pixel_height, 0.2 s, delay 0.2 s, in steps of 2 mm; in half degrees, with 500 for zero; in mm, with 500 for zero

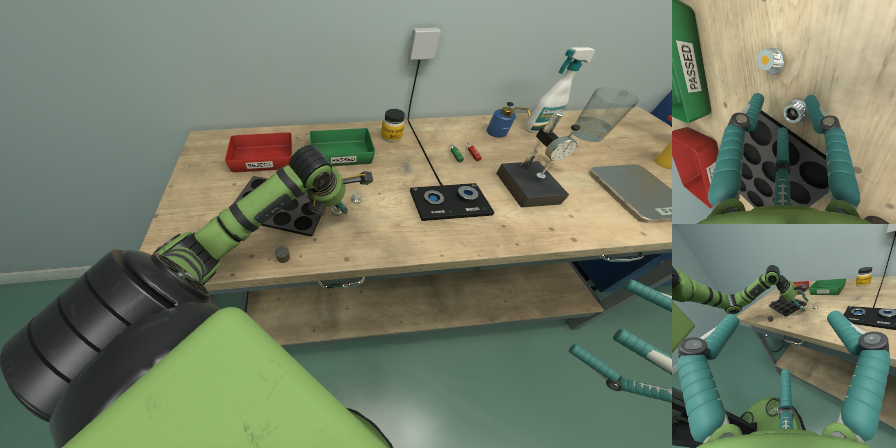R 305 316 122, -69 7 72, 68 -29 67, 102. L 3 531 529, 22 86 46, 59 26 -77, 55. Camera 1467, 0 76 65, 100 0 0

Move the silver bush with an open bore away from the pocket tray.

R602320576500500500501 L336201466500500500500
